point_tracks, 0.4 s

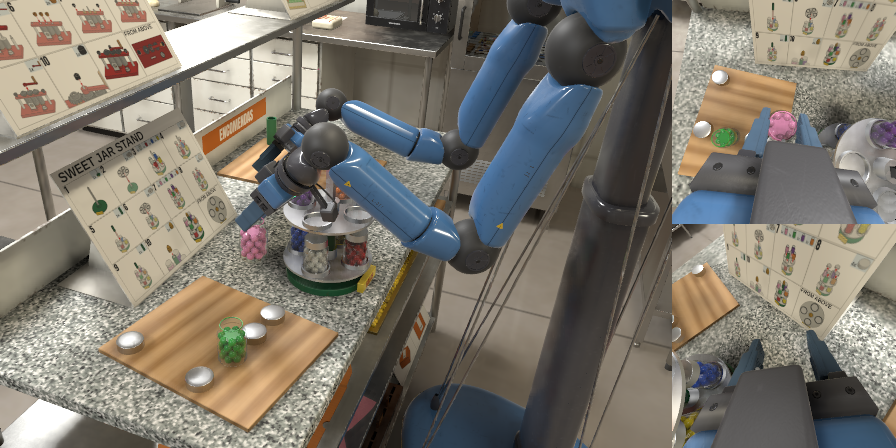R -166 -122 1446, -70 71 -1, -48 -46 75, 62. L -152 -13 1116, -60 49 63, 48 -41 78, 38. Base. Camera 1623, 4 -87 -50
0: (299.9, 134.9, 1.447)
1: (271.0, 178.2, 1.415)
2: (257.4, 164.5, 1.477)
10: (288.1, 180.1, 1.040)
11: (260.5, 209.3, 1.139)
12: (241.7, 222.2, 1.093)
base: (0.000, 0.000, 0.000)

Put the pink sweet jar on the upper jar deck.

0: (300.0, 134.8, 1.447)
1: (271.1, 178.1, 1.415)
2: (257.5, 164.5, 1.477)
10: (324.4, 146.8, 1.065)
11: (295.6, 177.9, 1.164)
12: (279.8, 186.9, 1.127)
